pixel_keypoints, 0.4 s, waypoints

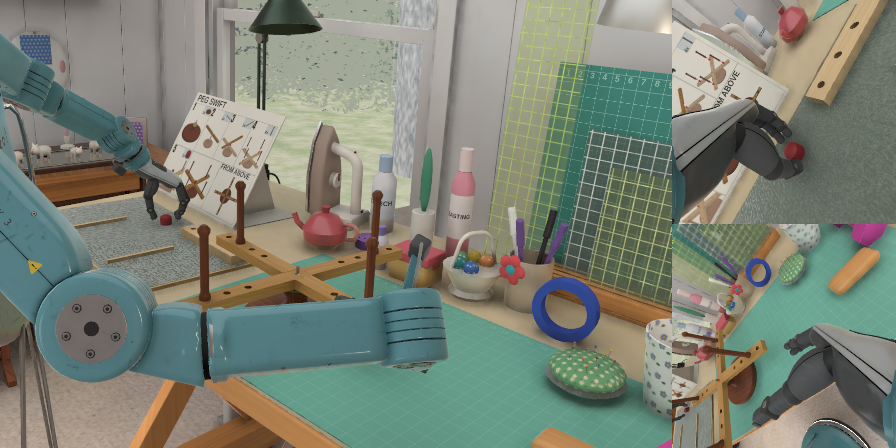R 51 128 879, -51 -8 86, 69 55 46, 96, tips 15 -12 123, 21 106 124, 4 106 125. L -407 -25 1678, -8 90 43, -94 7 -34, 39, tips 15 -20 125, 24 -74 126, 6 -74 126. Base. Camera 573, 5 -95 -32

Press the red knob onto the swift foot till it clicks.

R599682500 L329417501324487504337485498t500491500i500512500m500511500 B500500500
